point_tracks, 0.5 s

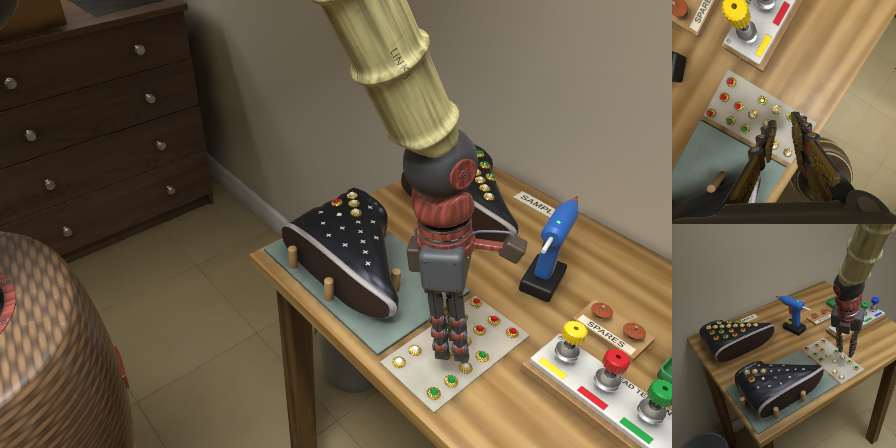R 162 158 788, 17 82 55, -30 57 -76, 25. Camera 694, 0 -78 -63
0: (447.2, 270.3, 0.722)
1: (454.6, 326.0, 0.805)
2: (449.9, 349.4, 0.771)

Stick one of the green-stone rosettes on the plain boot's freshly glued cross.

0: (446.7, 319.5, 0.704)
1: (437.9, 365.4, 0.796)
2: (434.3, 392.0, 0.763)
